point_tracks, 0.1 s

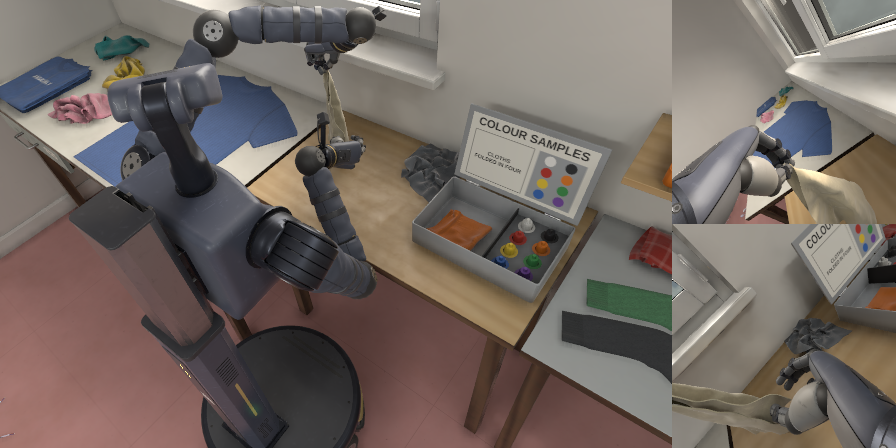R 27 -235 1320, -8 -42 90, 98 11 14, 27, tips 15 26 124, 24 68 125, 6 68 125, -10 40 66, -21 39 59. L -30 -405 1236, -7 52 85, 75 60 -30, 0, tips 18 -49 121, 24 -56 125, 7 -50 123, -10 -43 56, -22 -42 51. Base. Camera 1006, -11 -66 -75
0: (349.3, 151.1, 1.212)
1: (336.4, 138.0, 1.317)
2: (352.7, 140.2, 1.324)
3: (0.015, 0.026, 0.124)
4: (0.024, 0.068, 0.125)
5: (0.006, 0.068, 0.125)
6: (-0.010, 0.040, 0.066)
7: (-0.021, 0.039, 0.059)
10: (326.0, 29.0, 1.134)
11: (326.2, 70.7, 1.233)
12: (320.6, 66.9, 1.239)
13: (0.018, -0.049, 0.121)
14: (0.024, -0.056, 0.125)
15: (0.007, -0.050, 0.123)
16: (-0.010, -0.043, 0.056)
17: (-0.022, -0.042, 0.051)
base: (0.000, 0.000, 0.000)

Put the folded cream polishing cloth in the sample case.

0: (348.9, 150.6, 1.220)
1: (336.5, 137.7, 1.325)
2: (351.9, 139.7, 1.332)
3: (0.015, 0.025, 0.124)
4: (0.024, 0.066, 0.125)
5: (0.006, 0.067, 0.125)
6: (-0.011, 0.040, 0.066)
10: (326.1, 29.0, 1.134)
11: (326.3, 70.7, 1.233)
12: (320.7, 66.9, 1.239)
13: (0.019, -0.065, 0.113)
14: (0.021, -0.042, 0.119)
15: (0.005, -0.041, 0.118)
